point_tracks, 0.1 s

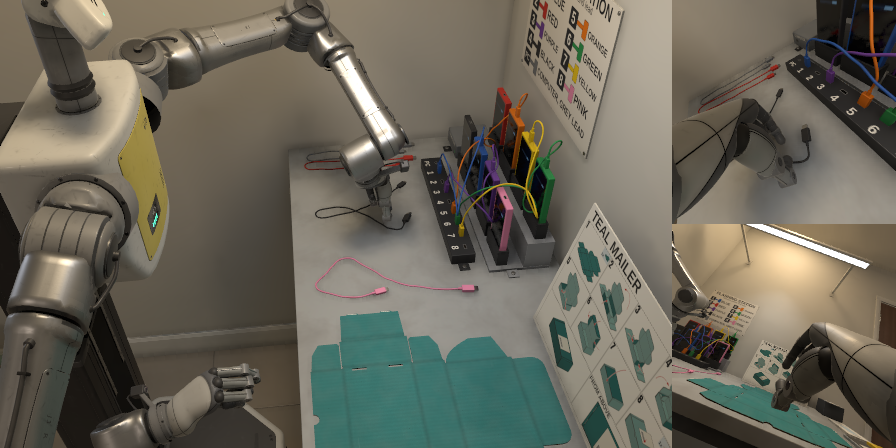R -139 277 1109, 83 6 55, 43 -70 -57, 9, tips 17 33 122, 18 68 124, 7 47 81, -11 44 71. L 126 -23 1537, 27 84 47, -5 50 -87, 10, tips 17 -32 122, 18 -70 124, 6 -47 80, -11 -43 71. Base. Camera 1025, -4 -76 -65
0: (186.6, 390.6, 1.043)
1: (250.7, 389.5, 1.118)
2: (256.8, 380.2, 1.101)
3: (0.017, 0.033, 0.122)
4: (0.018, 0.068, 0.124)
5: (0.007, 0.047, 0.081)
6: (-0.011, 0.044, 0.071)
10: (376.0, 168.6, 1.480)
11: (388.2, 216.3, 1.524)
12: (387.9, 210.1, 1.550)
13: (0.017, -0.032, 0.122)
14: (0.018, -0.070, 0.124)
15: (0.006, -0.047, 0.080)
16: (-0.011, -0.043, 0.071)
base: (0.000, 0.000, 0.000)

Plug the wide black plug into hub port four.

0: (186.7, 390.6, 1.043)
1: (250.8, 389.6, 1.118)
2: (256.8, 380.2, 1.101)
10: (378.6, 170.8, 1.473)
11: (392.8, 216.3, 1.525)
12: (389.2, 210.3, 1.550)
14: (0.018, -0.070, 0.123)
16: (-0.010, -0.043, 0.070)
